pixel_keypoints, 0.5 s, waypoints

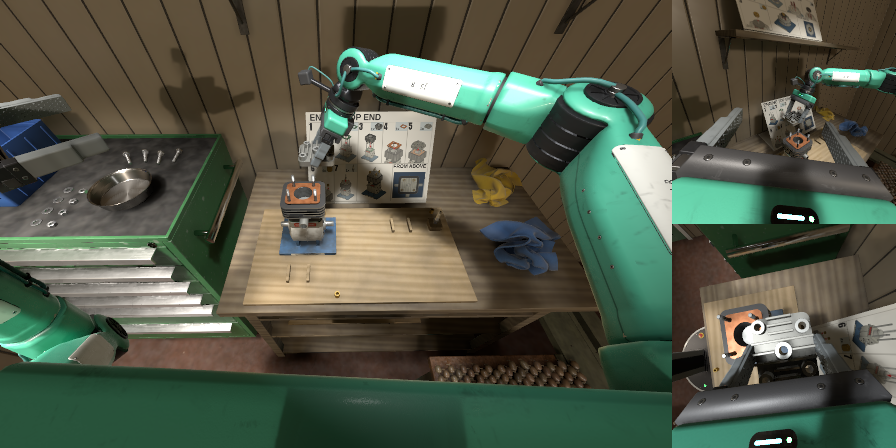R -49 -185 626, -46 57 68, -1 -77 63, 78. L -335 -128 313, 64 -54 54, 76 56 -33, 110. Base. Head 2 50. Camera 641, 0 -64 -77

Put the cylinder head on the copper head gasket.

R487361432464441443467405438 L116406498260383499219319498
